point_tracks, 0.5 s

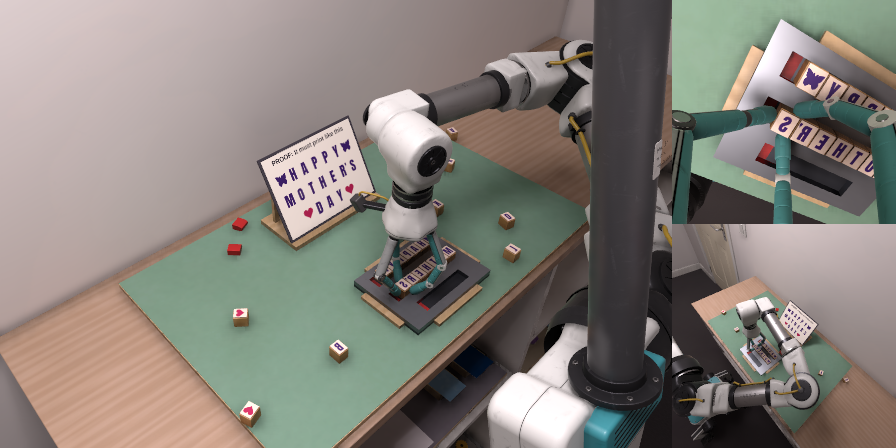R 115 106 998, 2 73 69, 74 -47 48, 20, tips 0 -14 198, 16 7 199, -16 8 198. Base. Camera 780, 0 -75 -66
0: (407.0, 235.3, 0.916)
1: (394.0, 291.2, 0.989)
2: (410.1, 278.9, 1.008)
3: (0.000, -0.014, 0.198)
4: (0.016, 0.007, 0.199)
5: (-0.016, 0.008, 0.198)
base: (0.000, 0.000, 0.000)

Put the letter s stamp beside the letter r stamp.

0: (407.0, 235.1, 0.916)
1: (392.7, 292.1, 0.988)
2: (411.4, 277.8, 1.010)
3: (0.000, -0.017, 0.197)
4: (0.019, 0.009, 0.199)
5: (-0.019, 0.010, 0.199)
